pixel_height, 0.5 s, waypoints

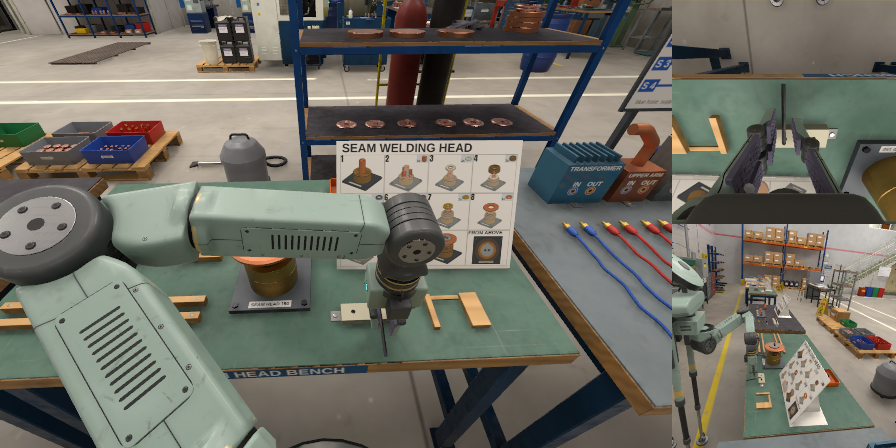R 89 476 291, -1 99 10, -100 0 -4, 20. Base. Head -4 40. Camera 537, 0 64 77, 100 0 0

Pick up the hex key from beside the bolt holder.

R382324038500499500480 B500500500 E499500
